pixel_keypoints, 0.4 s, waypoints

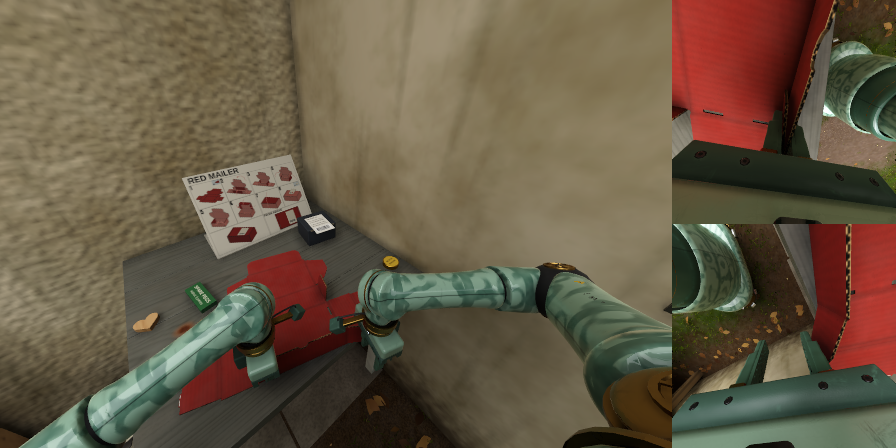R 83 294 512, -1 83 56, -40 -52 76, 46. L -145 316 481, 0 84 55, 41 49 -76, 7. Base. Head -26 34. Camera 557, 0 -83 -56

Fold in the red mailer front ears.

R530618570533683565520647559 L421671500433725505431710495 B500500500
